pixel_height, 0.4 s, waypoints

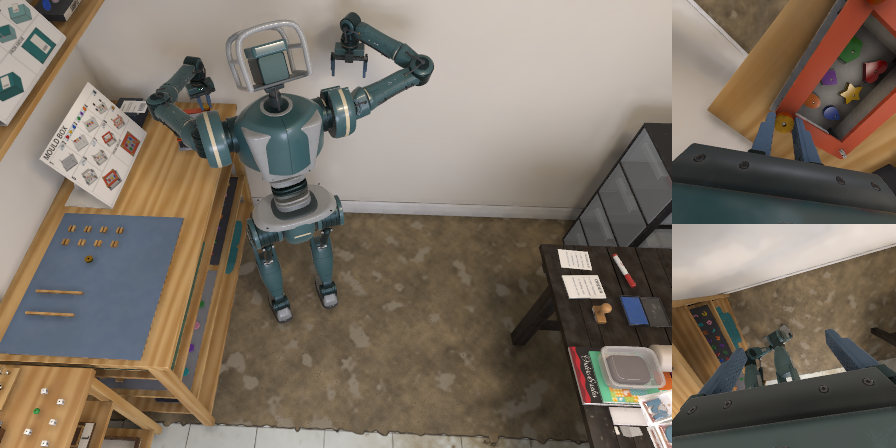R 49 1115 1540, -1 100 1, 100 1 -6, 110. L -571 1323 1595, 1 100 0, -88 1 -48, 25. Base. Camera 1402, 0 81 59, 100 0 0

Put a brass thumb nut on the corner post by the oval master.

R348072287500499499500 L205105079500563500515 B500500500
